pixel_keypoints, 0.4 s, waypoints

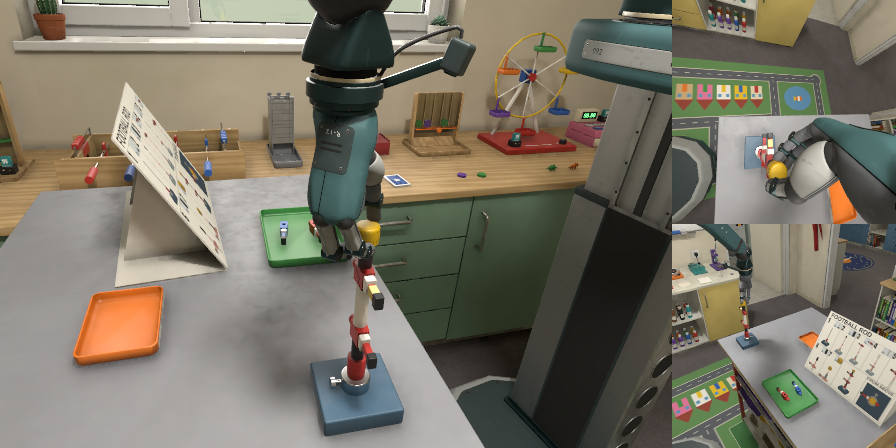R 31 6 473, 27 47 84, -43 84 -34, 22, tips 15 27 125, 24 65 126, 6 63 125. Base. Camera 1282, 4 -88 -47

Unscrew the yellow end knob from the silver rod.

R584416499529491498538526508t501514497i498491498m500495498 B500500500
